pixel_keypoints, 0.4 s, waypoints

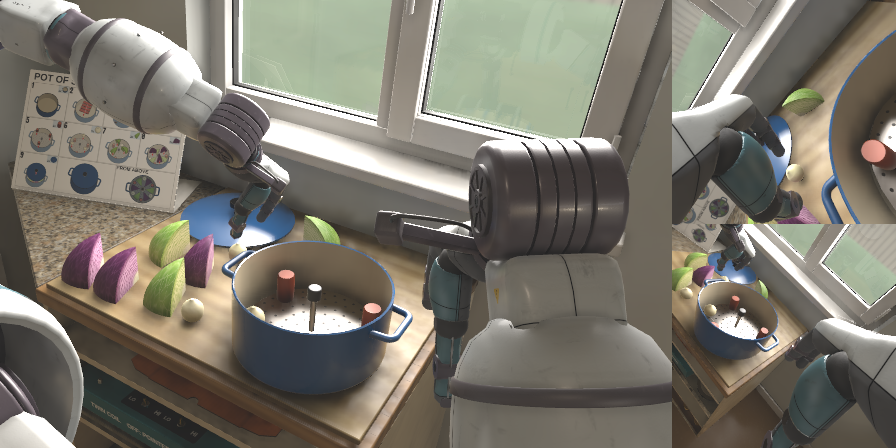R 110 118 591, -9 87 49, 11 -48 87, 119, tips 21 -14 152, 30 130 154, 6 130 154. L -157 -5 1048, -36 74 57, -48 37 -79, 34, tips 21 -20 153, 21 -95 155, 9 -54 92. Base. Camera 672, 9 -87 -48

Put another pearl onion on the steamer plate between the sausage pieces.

R627520501608740500601609500t500500500i500500500m500500500 L424446590398517596420504589t500500500i499500500m499500499 B500500500
